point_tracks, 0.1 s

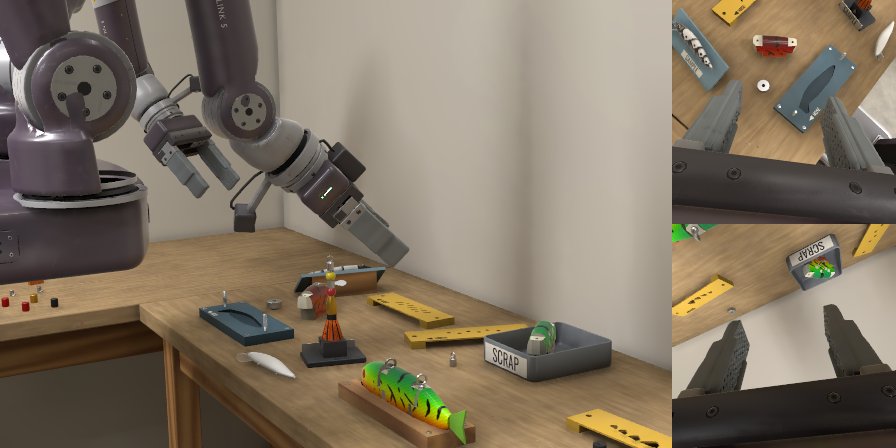R 52 17 1212, 69 60 40, -24 -33 91, 68. L -190 -64 1698, 63 74 -22, -51 18 -84, 71. Base. Camera 446, -3 -98 -18
0: (306.9, 170.8, 1.164)
1: (393.4, 251.9, 1.172)
2: (371.3, 224.7, 1.253)
10: (167.9, 126.4, 1.724)
11: (195.9, 186.5, 1.659)
12: (230.8, 177.9, 1.736)
base: (0.000, 0.000, 0.000)

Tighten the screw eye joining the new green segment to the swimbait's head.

0: (306.1, 169.7, 1.164)
1: (393.8, 249.5, 1.172)
2: (371.5, 222.3, 1.252)
10: (167.7, 126.6, 1.724)
11: (195.7, 186.7, 1.659)
12: (230.6, 178.1, 1.736)
